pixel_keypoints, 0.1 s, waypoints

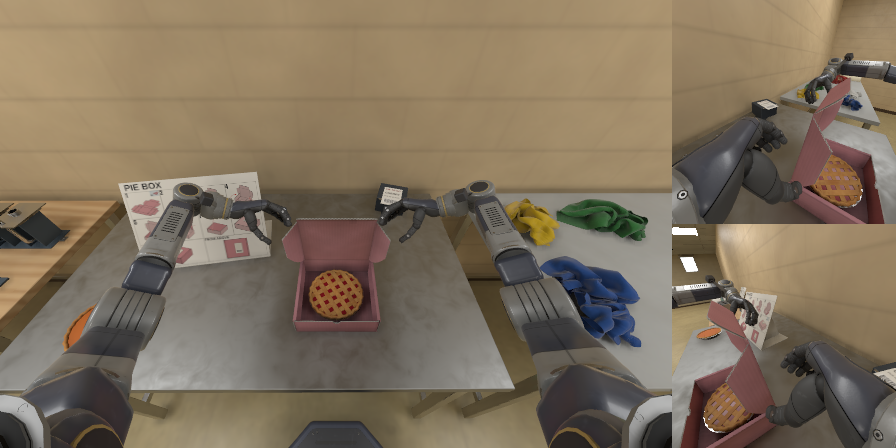R 164 16 701, -60 77 22, -67 -64 38, 60, tips 15 9 125, 21 84 125, 4 84 125, -12 85 122, -27 87 109. L -166 21 692, 61 75 24, -67 65 -36, 60, tips 15 -9 124, 21 -84 125, 4 -84 125, -12 -85 121, -27 -87 109. Base. Head 0 45. Camera 713, 0 -70 -71

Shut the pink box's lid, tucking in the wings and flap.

R584458498568523497544493501t500500500i500500500m500500500r500500500 L414460508433522511452497507t501499500i500500500m500500500r500499500l501499500 B500500500 E503500
